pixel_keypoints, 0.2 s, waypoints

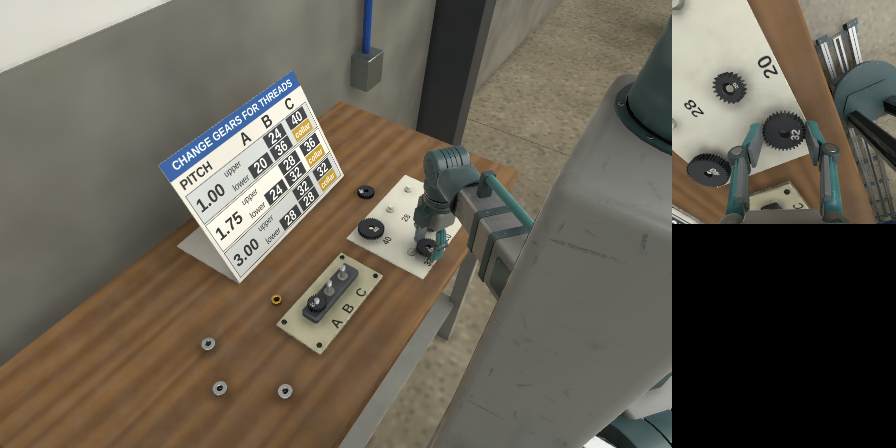R 207 46 1048, -1 68 73, 50 64 -59, 50. Camera 833, 1 -68 -73

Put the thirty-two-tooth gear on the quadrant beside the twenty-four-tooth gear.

R592455455575502457593528462
